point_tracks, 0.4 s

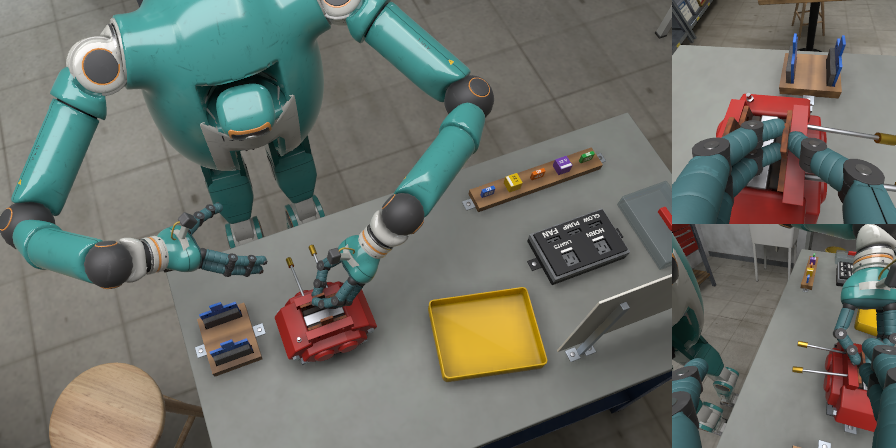R -179 22 1178, 74 -17 65, 57 68 -47, 126, tips 0 -75 146, 12 74 147, -12 74 147. L -28 135 1235, -61 65 46, -42 -75 50, 0, tips 0 10 145, 12 -7 146, -12 -7 146. Base. Camera 2128, -5 -46 -89
0: (173.9, 249.0, 1.100)
1: (214.5, 208.2, 1.212)
2: (255.5, 264.4, 1.144)
3: (0.000, -0.075, 0.146)
4: (0.012, 0.074, 0.147)
5: (-0.012, 0.074, 0.147)
10: (360.1, 255.2, 1.180)
11: (317.7, 291.1, 1.240)
12: (322.1, 299.7, 1.230)
13: (0.000, 0.010, 0.145)
14: (0.012, -0.007, 0.146)
15: (-0.012, -0.007, 0.146)
base: (0.000, 0.000, 0.000)

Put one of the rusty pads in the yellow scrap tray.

0: (173.9, 248.8, 1.099)
1: (214.5, 208.1, 1.212)
2: (255.5, 264.3, 1.143)
10: (359.6, 251.0, 1.164)
11: (316.7, 287.6, 1.224)
12: (321.2, 296.3, 1.214)
13: (0.000, -0.015, 0.131)
14: (0.012, 0.012, 0.136)
15: (-0.012, 0.013, 0.135)
